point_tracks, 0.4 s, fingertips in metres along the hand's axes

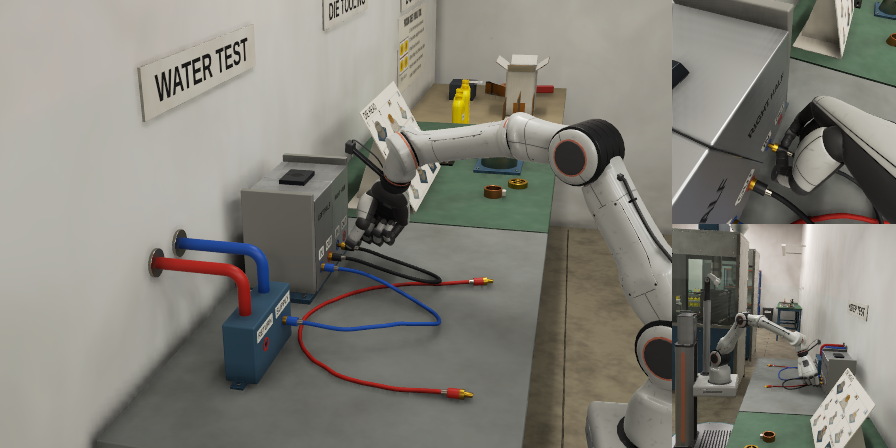R 32 59 1913, -49 87 10, 20 -1 98, 2, tips 25 49 154, 26 79 157, 10 64 89, -14 61 79, -31 59 72. Base. Camera 777, -2 -94 -35
0: (375.7, 202.5, 1.900)
1: (348.5, 249.4, 1.902)
2: (350.3, 249.0, 1.923)
3 thumb: (0.025, 0.049, 0.154)
4 index: (0.026, 0.079, 0.157)
5 middle: (0.010, 0.064, 0.089)
6 ring: (-0.014, 0.061, 0.079)
7 little: (-0.031, 0.059, 0.072)
base: (0.000, 0.000, 0.000)

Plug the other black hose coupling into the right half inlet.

0: (369.6, 201.6, 1.898)
1: (342.5, 248.4, 1.902)
2: (344.4, 248.1, 1.922)
3 thumb: (0.030, 0.083, 0.134)
4 index: (0.033, 0.047, 0.134)
